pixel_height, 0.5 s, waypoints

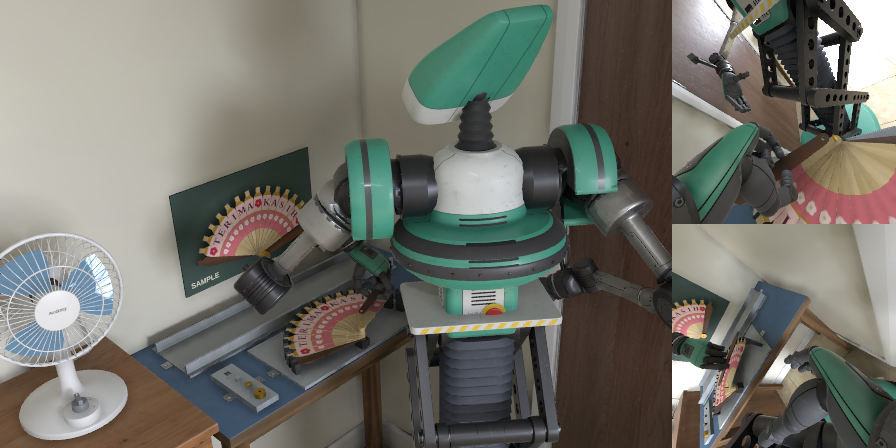R 310 907 1487, -95 23 -20, -5 53 85, 96, tips 15 -12 123, 21 106 124, 4 106 125, -13 107 122, -28 104 102. L 38 933 1570, 0 100 -2, -89 1 46, 9, tips 18 -29 107, 18 -63 108, 6 -44 68, -10 -41 61, -22 -40 55. Base. Camera 1015, -2 42 91, 100 6 0

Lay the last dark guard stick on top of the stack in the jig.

R492300108500500500500i500500500r500500500 L379305076500515500498t499499498i500502498m500500500r500500500l500500500 B500500500
